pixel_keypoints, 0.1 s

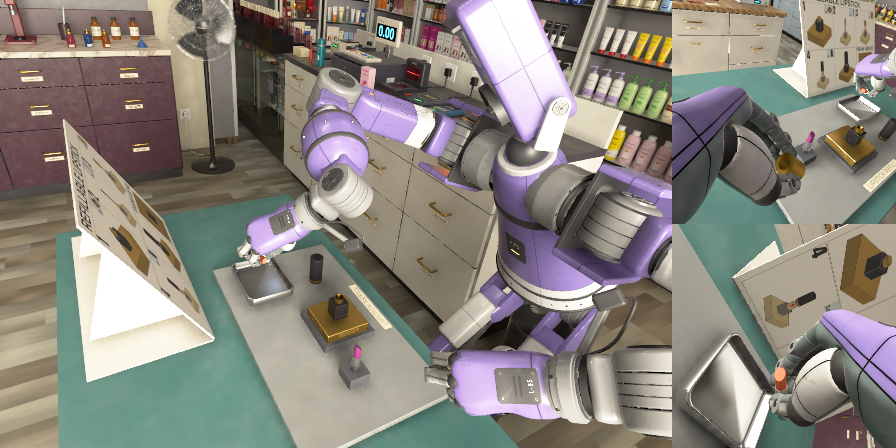R -137 60 808, -34 41 85, -87 20 -45, 6, tips 15 36 123, 23 58 125, 6 58 124, -10 42 56. L 147 176 547, -16 23 96, 99 -2 17, 12, tips 15 -32 124, 23 -61 125, 6 -58 124, -10 -43 56. Base. Camera 566, 8 -85 -52

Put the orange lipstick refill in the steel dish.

R441524516432558512422561516t500507498i499496499m500496498r500500500 L665720500622706498608708502t503482494i498511496m500507496r500501500
